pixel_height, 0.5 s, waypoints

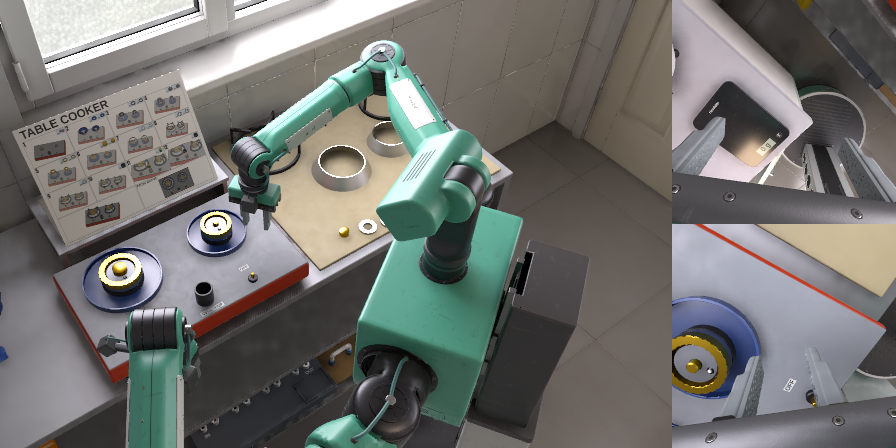R -149 1279 1133, -1 100 0, 96 1 -28, 41. L -233 1105 576, 0 100 0, 36 0 93, 110. Base. Camera 1428, 2 75 66, 100 -3 0

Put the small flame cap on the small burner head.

R327218089500500499500 L176399322 B500500500
